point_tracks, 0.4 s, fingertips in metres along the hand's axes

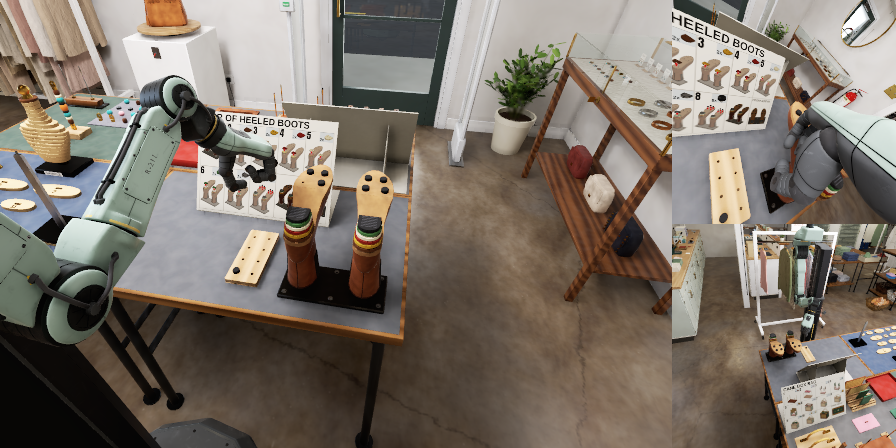R -187 -85 820, 0 76 65, 82 -37 43, 10, tips 22 36 129, 23 77 130, 8 52 89, -13 49 80. Base. Camera 714, 1 -76 -65
0: (243.5, 136.3, 0.742)
1: (245.8, 187.4, 0.814)
2: (258.1, 183.1, 0.827)
3 thumb: (0.022, 0.036, 0.129)
4 index: (0.023, 0.077, 0.130)
5 middle: (0.008, 0.052, 0.089)
6 ring: (-0.013, 0.049, 0.080)
base: (0.000, 0.000, 0.000)

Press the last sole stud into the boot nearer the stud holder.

0: (231.5, 178.3, 0.780)
1: (234.6, 223.7, 0.851)
2: (246.4, 218.9, 0.864)
3 thumb: (0.022, 0.035, 0.129)
4 index: (0.023, 0.076, 0.131)
5 middle: (0.008, 0.053, 0.090)
